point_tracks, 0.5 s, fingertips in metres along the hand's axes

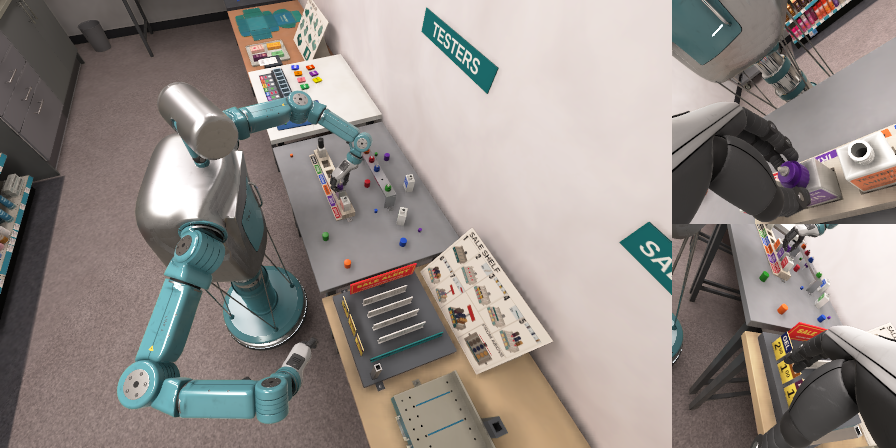R -97 387 861, 2 56 83, 42 -75 50, 96, tips 15 -12 123, 21 106 124, 4 106 125. L 19 -165 1346, 2 56 83, 79 -52 33, 28, tips 15 -24 124, 24 -66 125, 6 -67 125. Base. Camera 1114, -2 -56 -83
0: (294.2, 353.7, 0.762)
1: (289.3, 384.5, 0.831)
2: (309.6, 343.3, 0.890)
3 thumb: (0.015, -0.012, 0.123)
4 index: (0.021, 0.106, 0.124)
5 middle: (0.004, 0.106, 0.125)
10: (339.1, 165.0, 1.247)
11: (343.6, 182.1, 1.354)
12: (335.0, 187.5, 1.338)
13 thumb: (0.015, -0.024, 0.124)
14 index: (0.024, -0.066, 0.125)
15 middle: (0.006, -0.067, 0.125)
base: (0.000, 0.000, 0.000)

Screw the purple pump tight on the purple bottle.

0: (294.2, 353.5, 0.761)
1: (289.2, 384.3, 0.831)
2: (309.5, 343.1, 0.890)
10: (338.9, 164.7, 1.247)
11: (337.8, 180.0, 1.362)
12: (340.7, 189.4, 1.331)
13 thumb: (0.015, -0.021, 0.124)
14 index: (0.024, -0.071, 0.125)
15 middle: (0.006, -0.071, 0.125)
